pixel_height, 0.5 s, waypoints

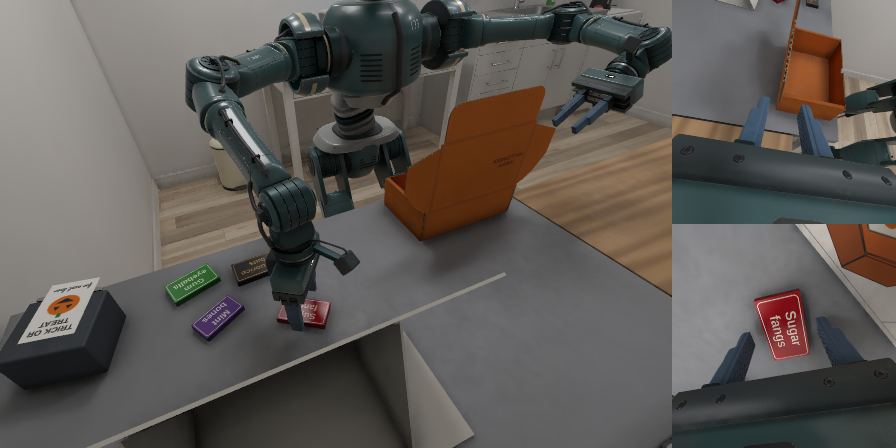R -77 460 357, 0 100 1, -19 1 -98, 73. L 470 292 670, -75 57 -34, -40 1 92, 34. Base. Camera 489, -3 63 78, 100 5 0

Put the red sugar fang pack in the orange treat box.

R304307016500500499486 L567122197 B500500500
